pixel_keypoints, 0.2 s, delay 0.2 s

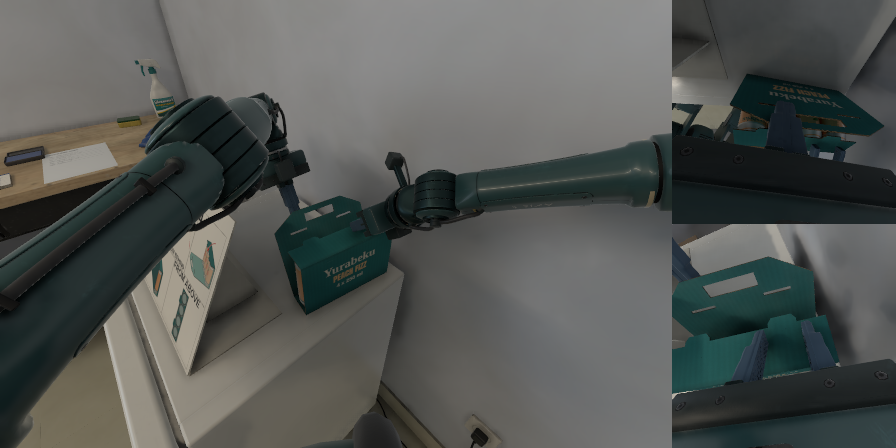R 62 -4 579, -39 16 91, 85 -33 42, 41. L -88 -26 600, 29 89 36, 82 -42 39, 0. Base. Head 7 38. Camera 506, 0 -79 -61

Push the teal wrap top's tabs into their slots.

R557463509516503504539489504 L442406488470483465459490460
